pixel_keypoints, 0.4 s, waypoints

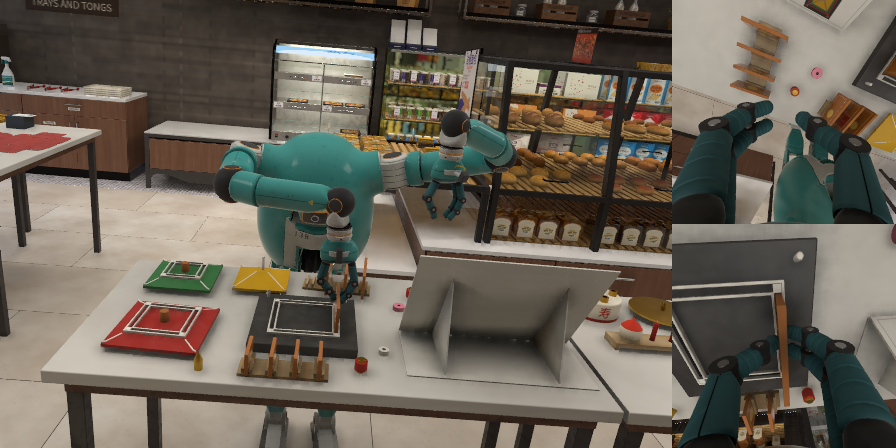R 6 173 1342, -1 95 30, 100 1 1, 3, tips 0 -12 145, 12 8 147, -12 8 147. L 278 -28 1447, -9 95 31, -94 2 -33, 24, tips 0 21 145, 12 -20 147, -12 -20 147. Base. Camera 678, 8 -94 -32

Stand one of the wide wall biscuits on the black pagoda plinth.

R502536500496605500508605500t500498500i500502500m500502500 L611416500595483499612482501t500500500i500500500m500500500
